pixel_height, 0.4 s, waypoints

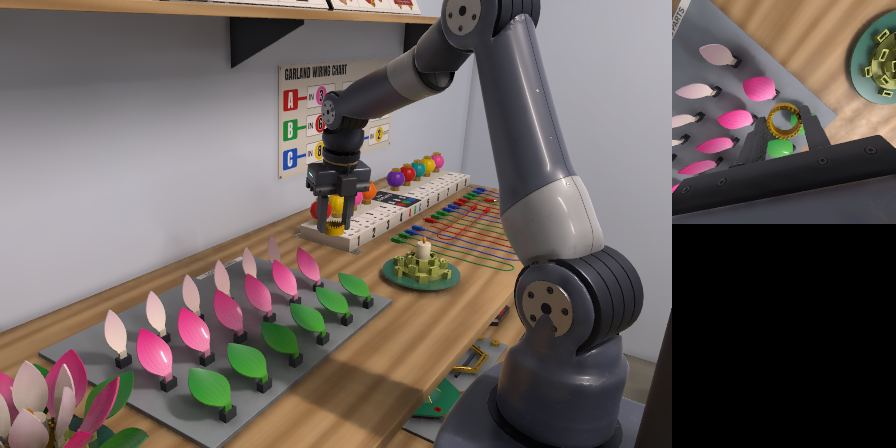R 9 371 1017, -6 99 11, 91 1 42, 40. Base. Camera 525, 1 34 94, 100 -4 0

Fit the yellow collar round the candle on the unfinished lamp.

R397219141501523500495 B500500500
